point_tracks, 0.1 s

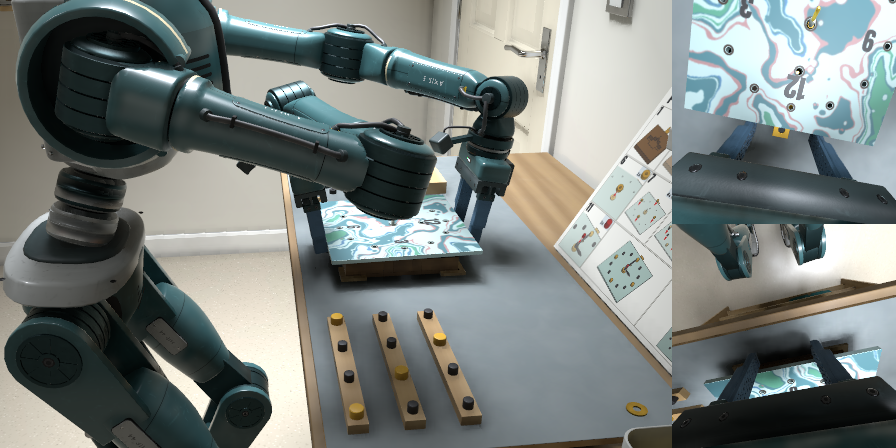R -28 16 1064, 17 89 42, -12 -41 91, 70. L 209 0 1091, -18 90 39, -12 -41 90, 70. Base. Camera 498, 0 -91 -41
0: (302.0, 161.9, 1.014)
1: (319.7, 245.6, 1.024)
2: (314.3, 221.3, 1.105)
10: (485.1, 152.5, 1.044)
11: (457.4, 211.8, 1.131)
12: (473.9, 235.3, 1.050)
base: (0.000, 0.000, 0.000)

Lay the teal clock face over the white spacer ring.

0: (306.6, 164.7, 1.016)
1: (326.5, 247.5, 1.027)
2: (320.8, 223.3, 1.108)
10: (481.3, 158.8, 1.043)
11: (452.3, 217.5, 1.130)
12: (467.8, 241.3, 1.049)
